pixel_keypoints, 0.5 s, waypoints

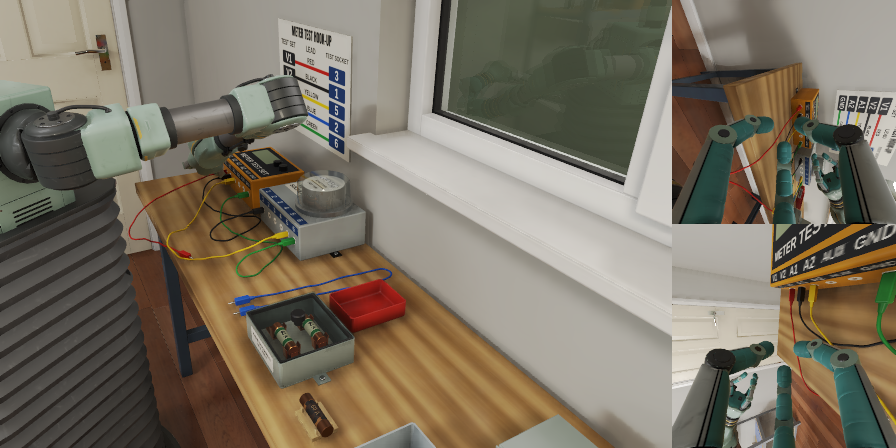R -347 -164 1430, -27 3 96, -21 97 -9, 27, tips 0 -22 146, 19 10 146, -18 11 146. L -657 -208 1557, 82 20 54, 15 -98 13, 28, tips 0 22 146, 19 -11 146, -19 -11 147. Base. Camera 1397, 0 -89 -45

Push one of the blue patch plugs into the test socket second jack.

R392398439362403417366430419t500500500i500500500m500500500 L229374500275382500272401500t500499500i500500500m500500500
